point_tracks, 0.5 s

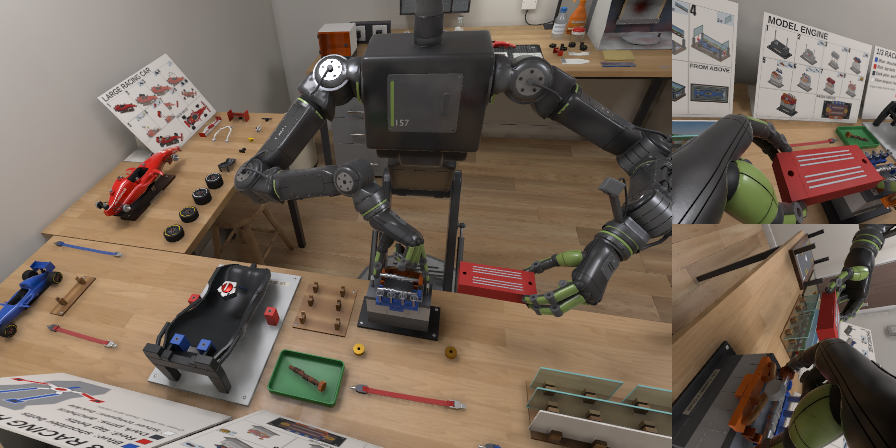R 134 105 780, -3 98 18, 96 8 -26, 60, tips 15 -3 125, 15 98 126, 6 45 63, -10 42 56, -22 42 51. L 349 112 681, -71 34 61, 27 -68 68, 50, tips 15 -14 124, 24 -79 125, 6 -79 125, -10 -43 56, -22 -42 51. Base. Camera 751, -10 -73 -68
0: (404.2, 216.4, 0.758)
1: (380.9, 271.8, 0.791)
2: (420.2, 276.4, 0.770)
3: (0.015, -0.003, 0.125)
4: (0.015, 0.098, 0.126)
5: (0.006, 0.045, 0.063)
6: (-0.010, 0.042, 0.056)
7: (-0.022, 0.042, 0.051)
10: (607.4, 267.3, 0.607)
11: (528.5, 270.5, 0.705)
12: (531.9, 301.3, 0.657)
13: (0.015, -0.014, 0.124)
14: (0.024, -0.079, 0.125)
15: (0.006, -0.079, 0.125)
16: (-0.010, -0.043, 0.056)
17: (-0.022, -0.042, 0.051)
base: (0.000, 0.000, 0.000)

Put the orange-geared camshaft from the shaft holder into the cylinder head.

0: (403.9, 221.1, 0.768)
1: (384.2, 276.1, 0.798)
2: (416.3, 279.9, 0.781)
3: (0.015, -0.001, 0.126)
4: (0.015, 0.095, 0.127)
6: (-0.010, 0.043, 0.056)
7: (-0.021, 0.042, 0.051)
10: (607.3, 267.1, 0.607)
11: (528.8, 273.3, 0.700)
12: (531.5, 297.7, 0.662)
13: (0.018, -0.050, 0.114)
14: (0.022, -0.059, 0.121)
15: (0.005, -0.061, 0.121)
16: (-0.011, -0.042, 0.056)
